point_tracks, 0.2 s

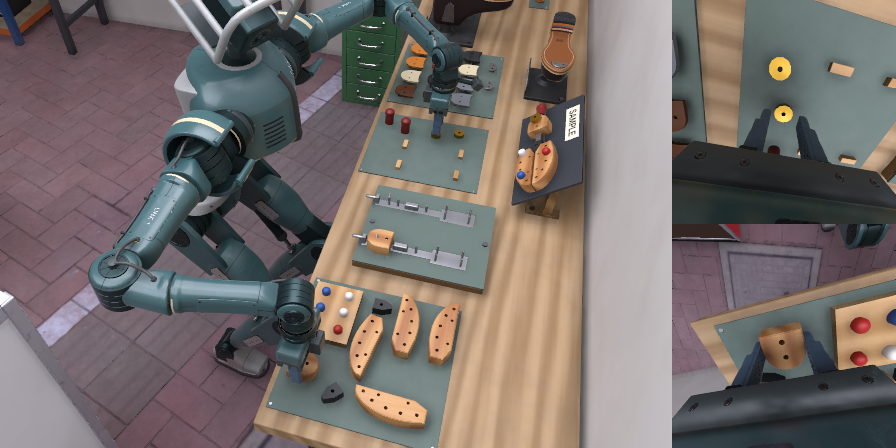R -66 268 1152, 1 67 74, 30 -71 64, 52. L 275 -267 1612, 1 67 74, -28 71 -64, 37. Base. Camera 1058, -1 -67 -74
0: (297.4, 328.4, 1.063)
1: (294.2, 378.7, 1.129)
2: (306.8, 346.6, 1.175)
10: (442.3, 86.6, 1.523)
11: (435.1, 130.5, 1.594)
12: (438.7, 117.8, 1.630)
base: (0.000, 0.000, 0.000)

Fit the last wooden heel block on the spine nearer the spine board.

0: (298.2, 314.4, 1.043)
1: (297.0, 364.4, 1.111)
2: (305.9, 336.1, 1.152)
10: (442.3, 86.5, 1.524)
11: (435.0, 130.4, 1.594)
12: (438.7, 117.7, 1.630)
